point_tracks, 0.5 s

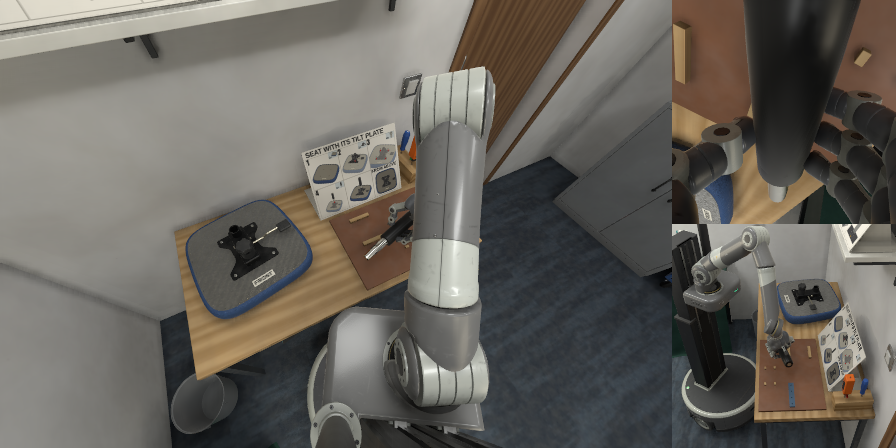R 233 16 942, -39 51 77, 67 73 -15, 42, tips 0 -32 175, 30 31 178, 0 33 178, -30 29 178. Base. Head 5 57. Camera 932, 0 -54 -84
0: (418.4, 209.4, 0.850)
1: (391.8, 221.2, 0.947)
2: (403.7, 233.4, 0.937)
3: (0.000, -0.032, 0.175)
4: (0.030, 0.031, 0.178)
5: (0.000, 0.033, 0.178)
6: (-0.030, 0.029, 0.178)
base: (0.000, 0.000, 0.000)
head: (0.088, 1.003)

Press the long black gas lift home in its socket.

0: (392.9, 203.8, 0.818)
1: (367.1, 214.4, 0.912)
2: (377.3, 222.2, 0.920)
3: (0.000, -0.004, 0.165)
4: (0.030, 0.014, 0.174)
5: (0.000, 0.017, 0.174)
6: (-0.030, 0.012, 0.174)
